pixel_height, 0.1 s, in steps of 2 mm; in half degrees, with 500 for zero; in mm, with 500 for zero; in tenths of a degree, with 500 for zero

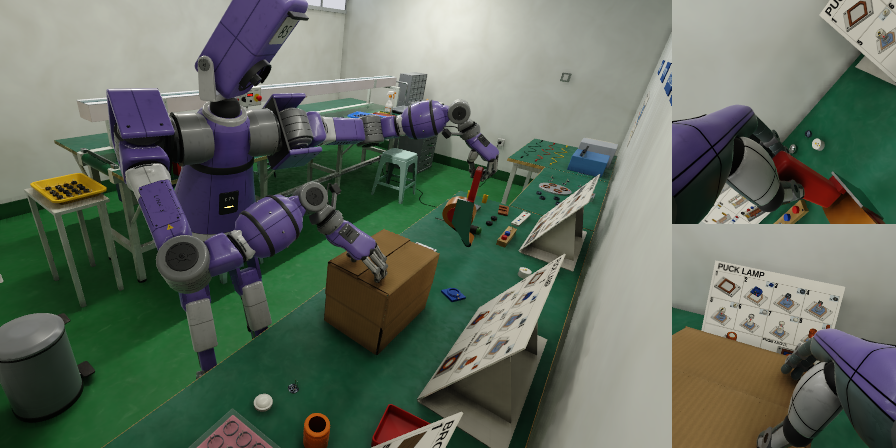R 119 510 777, 32 90 28, 76 -7 -64, 73, tips 17 4 124, 21 91 126, 4 92 125, -11 92 121. L 507 396 1177, 18 95 25, -78 -2 63, 16, tips 19 -26 125, 21 -58 125, 4 -56 125, -12 -49 119. Base. Camera 1522, 4 46 89, 100 -8 0

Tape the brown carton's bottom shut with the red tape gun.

R366266502501500501501t499500500i500500500m500500500r499500500 L481175560502485495485t498468487i498519492m500508496 B500500500
